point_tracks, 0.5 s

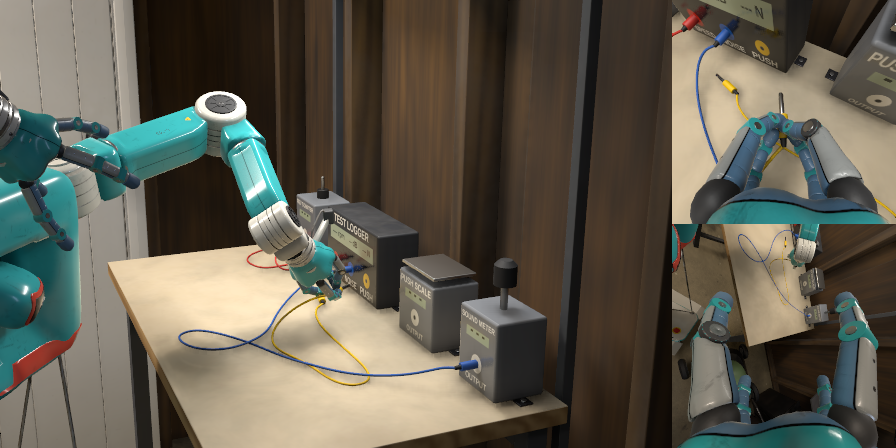R -293 -45 1031, 47 42 78, 87 -5 -49, 126, tips 0 -73 123, 72 0 123, 0 72 123, -72 0 123. L -2 112 1613, 45 50 74, 86 -47 -20, 3, tips 0 0 121, 6 0 124, 0 -16 121, -13 0 121. Base. Camera 632, 0 -96 -27
0: (3.9, 132.1, 0.937)
1: (37.8, 188.4, 1.067)
2: (129.6, 179.5, 0.995)
3: (0.000, -0.073, 0.123)
4: (0.072, 0.000, 0.123)
5: (0.000, 0.072, 0.123)
6: (-0.072, 0.000, 0.123)
10: (302.0, 253.7, 1.524)
11: (339.1, 282.0, 1.611)
12: (328.3, 287.8, 1.616)
13: (0.000, 0.000, 0.121)
14: (0.006, 0.000, 0.124)
15: (0.000, -0.016, 0.121)
16: (-0.013, 0.000, 0.121)
base: (0.000, 0.000, 0.000)

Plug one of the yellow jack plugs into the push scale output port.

0: (4.0, 132.1, 0.937)
1: (37.9, 188.5, 1.067)
2: (129.7, 179.5, 0.994)
10: (308.3, 264.0, 1.495)
11: (358.1, 297.2, 1.554)
12: (349.3, 301.2, 1.565)
13: (0.000, -0.017, 0.107)
14: (-0.025, 0.000, 0.097)
15: (0.000, 0.010, 0.104)
16: (0.011, 0.000, 0.104)
